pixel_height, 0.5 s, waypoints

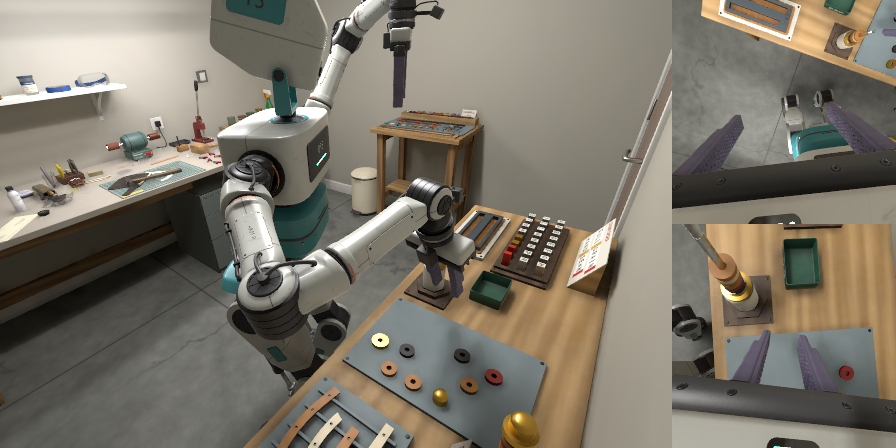R 217 491 582, 29 93 24, 63 1 -78, 42. L 165 164 980, 0 100 0, -22 0 -98, 128. Base. Camera 604, -3 49 87, 100 5 0

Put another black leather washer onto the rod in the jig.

R464340048499516499500 L399097439 B500500500
